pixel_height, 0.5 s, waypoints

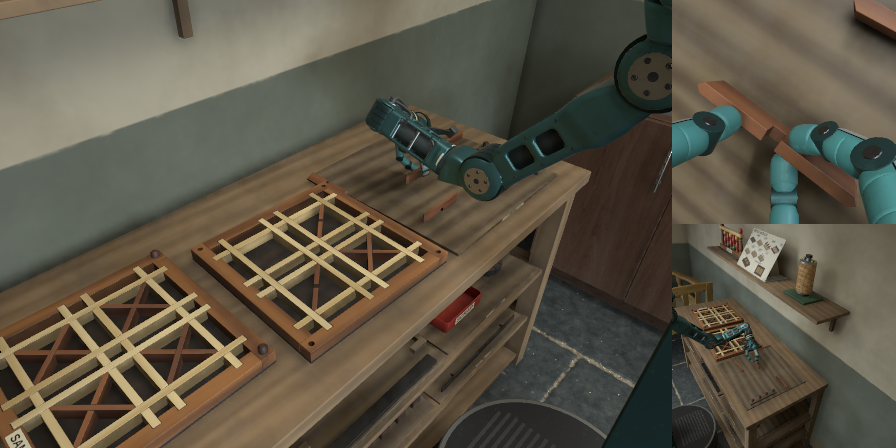R 210 676 1138, 27 93 25, -67 37 -64, 27, tips 0 -40 153, 11 6 152, -11 6 152. Base. Camera 745, 0 60 80, 100 0 0

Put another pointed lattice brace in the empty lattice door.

R420166072500500500485t500500500i492495496m508496496 B500500500
